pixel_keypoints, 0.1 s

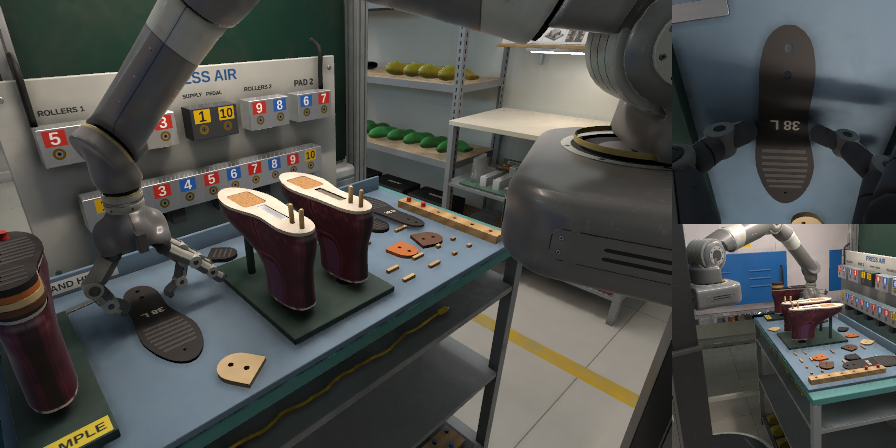R -332 132 758, 2 91 42, 78 -28 56, 57, tips 0 -41 165, 30 125 157, 0 39 167, -30 124 157. Base. Camera 479, -2 -91 -42

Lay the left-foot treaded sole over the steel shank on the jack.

R299528509289631506336604510t500500500i500499500m500500500r500500500 B500500500
